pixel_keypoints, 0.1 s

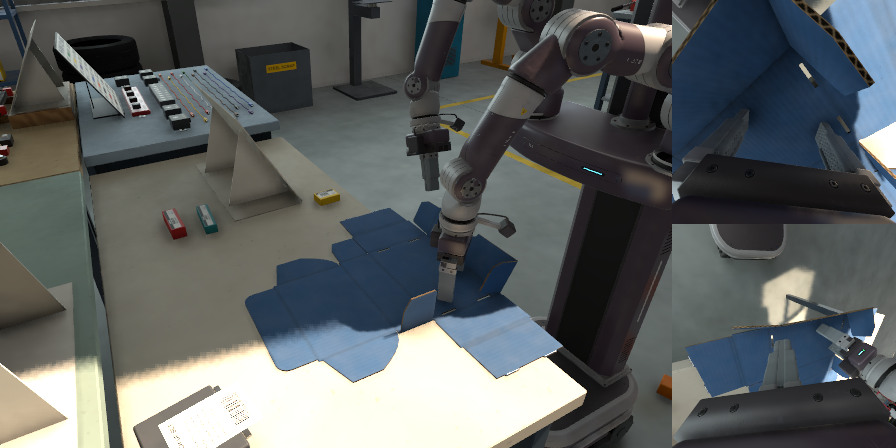R 220 -88 1069, 13 99 11, 54 2 -84, 0. L 233 111 939, 4 85 53, -41 50 -76, 94. Base. Camera 1404, -3 -86 -52

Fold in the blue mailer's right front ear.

R594371538597446538604445532 L619511506607611506619561505 B500500500
